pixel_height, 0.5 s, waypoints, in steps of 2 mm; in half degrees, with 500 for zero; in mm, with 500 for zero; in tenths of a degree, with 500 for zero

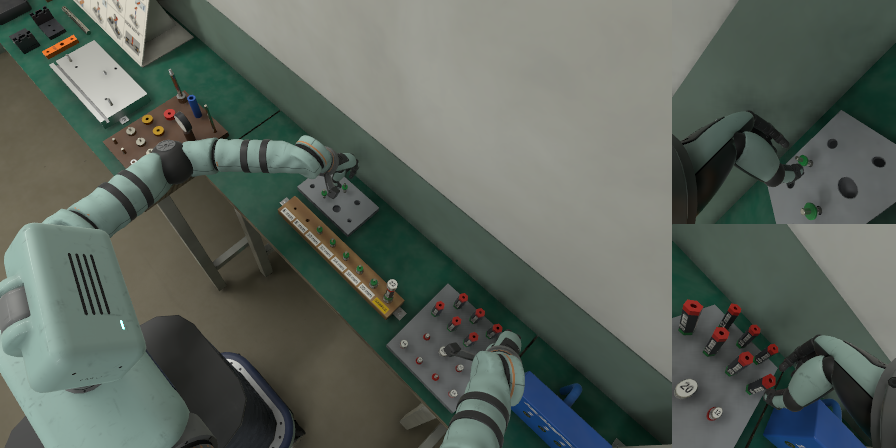R 311 934 189, 0 100 0, 72 0 69, 19, tips 13 17 104, 13 61 105, 5 37 63. L 19 966 615, 0 100 0, -73 0 -68, 17, tips 13 -19 104, 13 -60 105, 6 -37 62. Base. Camera 1836, 0 89 45, 100 0 0

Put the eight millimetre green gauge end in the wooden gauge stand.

R493351451t500500500i500500500m500500500 L344184424500500500499t500499500i500501500m500500500 B500500500
